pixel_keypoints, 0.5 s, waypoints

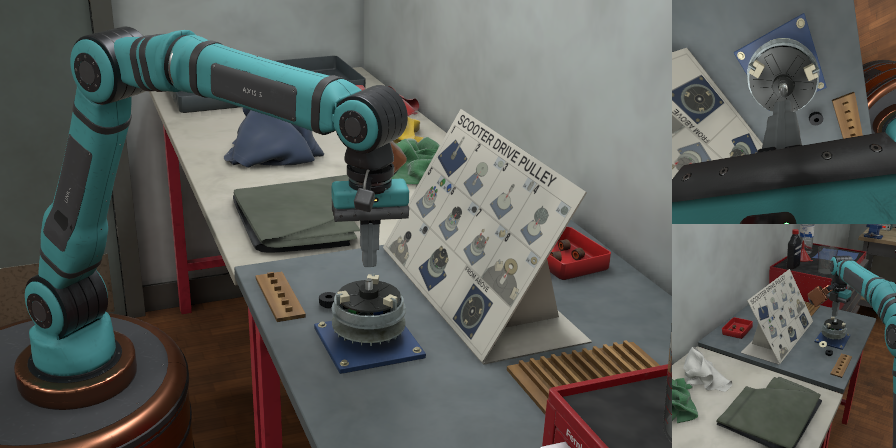R 51 52 1418, 1 91 42, -100 5 -9, 0. Base. Camera 786, -1 -91 -42

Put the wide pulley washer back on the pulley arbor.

R518461593544565570506573561 B500500500
